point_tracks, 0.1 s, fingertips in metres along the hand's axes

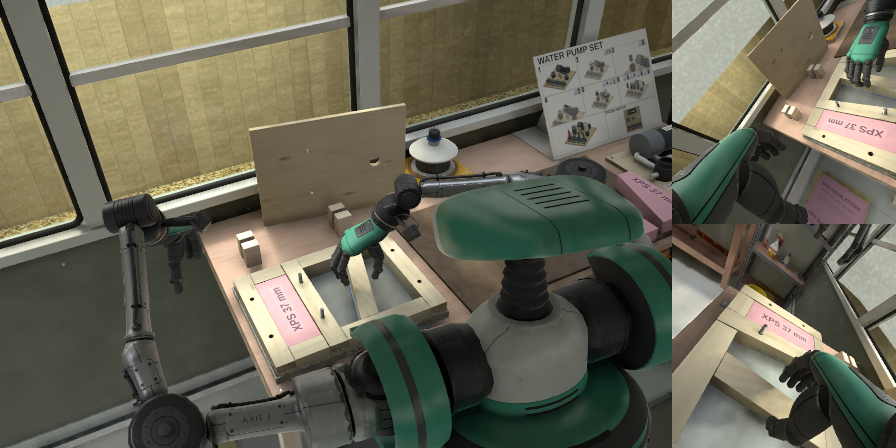R 52 113 1317, 5 79 61, -98 15 -11, 48, tips 15 15 124, 21 79 125, 4 79 125, -13 79 122, -27 81 109. L -274 83 1119, 6 82 58, -11 58 -81, 80, tips 15 1 125, 21 -94 125, 4 -94 126, -13 -95 121, -28 -95 107. Base. Camera 950, -6 -79 -60
0: (357.7, 231.9, 1.244)
1: (374.8, 272.9, 1.321)
2: (343.8, 278.0, 1.313)
3 thumb: (0.015, 0.015, 0.124)
4 index: (0.021, 0.079, 0.125)
5 middle: (0.004, 0.079, 0.125)
6 ring: (-0.013, 0.079, 0.122)
7 little: (-0.027, 0.081, 0.109)
10: (171.8, 214.3, 1.050)
11: (176.7, 286.3, 1.079)
12: (193.7, 251.4, 1.160)
13 thumb: (0.015, 0.001, 0.125)
14 index: (0.021, -0.094, 0.125)
15 middle: (0.004, -0.094, 0.126)
16 ring: (-0.013, -0.095, 0.121)
17 little: (-0.028, -0.095, 0.107)
base: (0.000, 0.000, 0.000)

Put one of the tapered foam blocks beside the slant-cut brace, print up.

0: (358.0, 238.1, 1.254)
1: (374.9, 278.5, 1.331)
2: (344.0, 283.5, 1.323)
10: (171.9, 214.2, 1.050)
11: (176.8, 286.3, 1.079)
12: (193.8, 251.3, 1.160)
13 thumb: (0.015, 0.002, 0.124)
17 little: (-0.027, -0.095, 0.107)
